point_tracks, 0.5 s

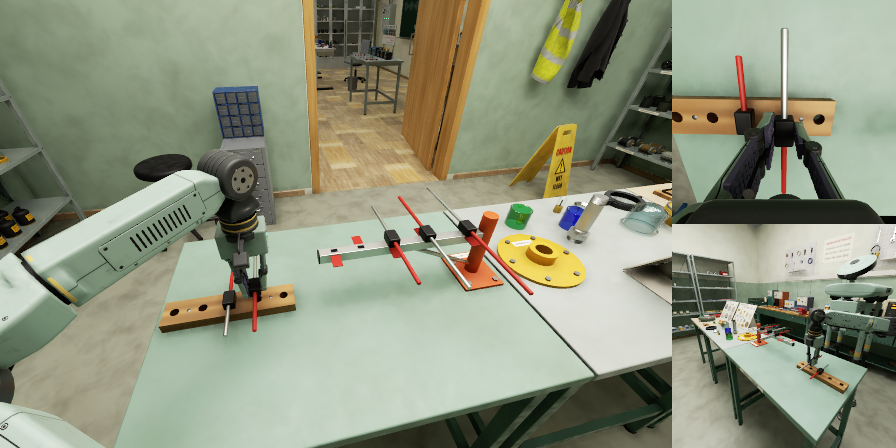R -170 122 591, 0 82 58, 98 -13 18, 23. Base. Camera 1295, 0 -81 -58
0: (242.2, 236.4, 0.521)
1: (242.3, 283.8, 0.587)
2: (263.7, 280.4, 0.595)
base: (0.000, 0.000, 0.000)

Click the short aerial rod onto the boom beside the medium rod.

0: (250.6, 192.5, 0.474)
1: (257.4, 250.4, 0.537)
2: (265.6, 244.9, 0.550)
